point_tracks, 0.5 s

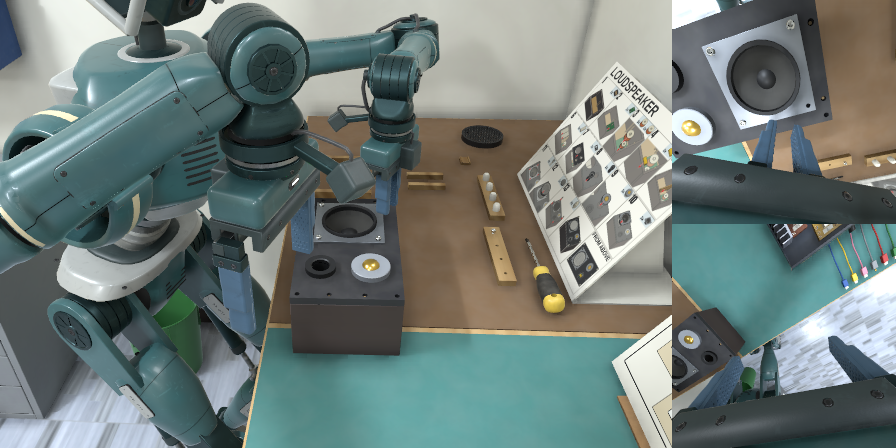R -56 48 539, 0 82 57, -38 53 -76, 110. L 83 -36 939, 0 82 57, 51 -49 70, 20. Base. Camera 656, 0 -82 -57
0: (265.2, 161.4, 0.470)
1: (303.5, 236.8, 0.588)
2: (238.8, 321.4, 0.490)
10: (389.9, 133.6, 0.870)
11: (391.7, 195.3, 0.953)
12: (380.6, 206.8, 0.925)
base: (0.000, 0.000, 0.000)

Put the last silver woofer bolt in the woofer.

0: (265.2, 161.5, 0.470)
1: (303.4, 236.9, 0.588)
2: (238.7, 321.5, 0.490)
10: (435.9, 133.9, 0.910)
11: (422.6, 192.8, 0.993)
12: (435.5, 204.4, 0.964)
